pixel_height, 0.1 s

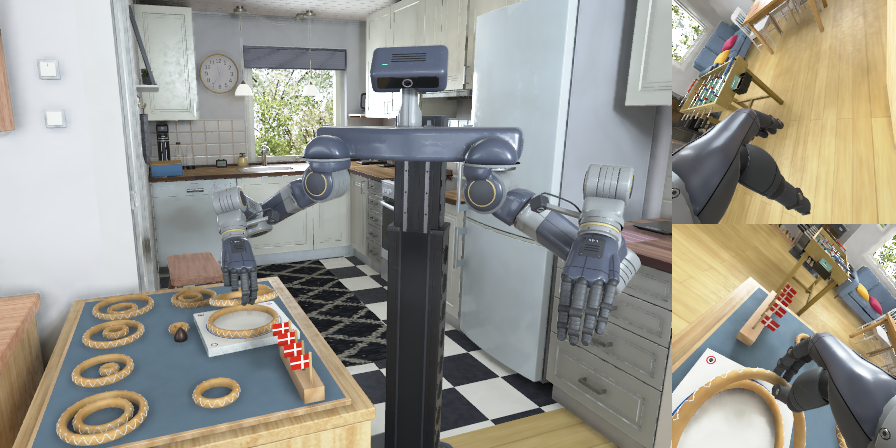R -208 422 1078, 0 100 0, 33 0 -94, 8, tips 15 35 125, 24 58 125, 6 58 125, -10 43 56, -22 42 51. L 379 331 737, 0 100 0, 57 0 82, 96, tips 15 12 123, 21 -106 124, 4 -106 125, -13 -107 122, -28 -104 102. Base. Camera 547, 0 22 97, 100 1 0

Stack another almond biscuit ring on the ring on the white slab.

R246299119503500501492t503525490i498489496m500490496r500500500l500500500 L572320216 B500500500
